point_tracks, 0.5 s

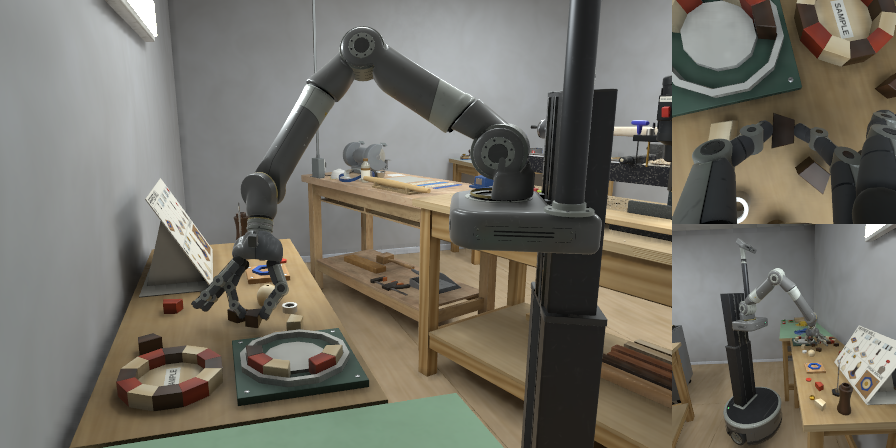R -183 189 1145, -5 97 -25, -100 -4 4, 27, tips 0 -27 176, 30 117 164, 0 23 178, -30 115 165. Base. Camera 1366, -2 -97 -22
0: (256.7, 255.0, 1.175)
1: (262.6, 308.8, 1.144)
2: (241.7, 307.8, 1.146)
3: (0.000, -0.027, 0.176)
4: (0.030, 0.117, 0.164)
5: (0.000, 0.023, 0.178)
6: (-0.030, 0.115, 0.165)
base: (0.000, 0.000, 0.000)

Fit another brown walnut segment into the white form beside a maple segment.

0: (287.2, 241.5, 1.098)
1: (294.6, 298.3, 1.070)
2: (279.2, 298.4, 1.067)
3: (0.000, -0.024, 0.175)
4: (0.030, 0.119, 0.162)
5: (0.000, 0.019, 0.177)
6: (-0.030, 0.114, 0.166)
